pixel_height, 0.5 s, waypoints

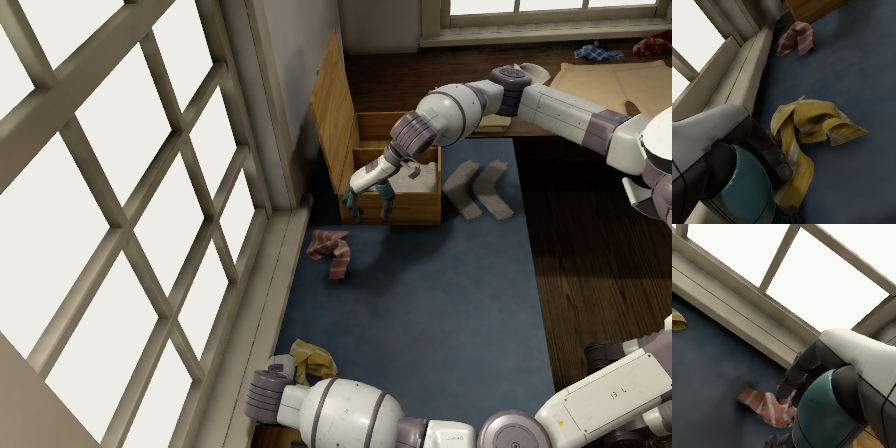R -15 941 1064, 1 100 0, -100 1 9, 44, tips 21 26 153, 30 90 154, 6 90 154. L -236 1135 669, -1 100 4, 18 5 -98, 31, tips 21 -32 153, 30 -83 154, 6 -84 155. Base. Camera 1156, -8 67 74, 99 11 0

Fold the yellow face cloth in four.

R371212215500500500501t500500500i500500500m500500500 L290394019500500500488t500494500i500507500m500509500 B500500500
